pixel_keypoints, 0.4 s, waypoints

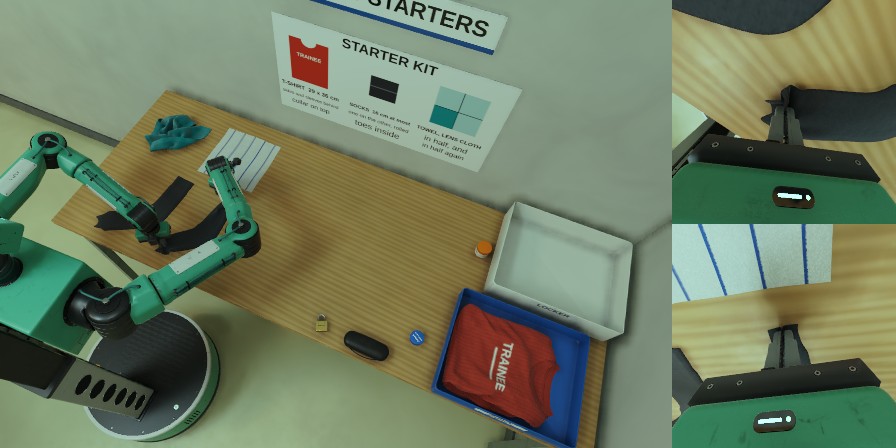R -433 -108 1722, -4 47 88, 92 35 -15, 4. L -658 75 1615, -3 48 88, 98 -17 12, 3. Base. Camera 2303, 3 -48 -88

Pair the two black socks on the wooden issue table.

R386432494391456494393458495 L315504494328526494325527495 B500500500
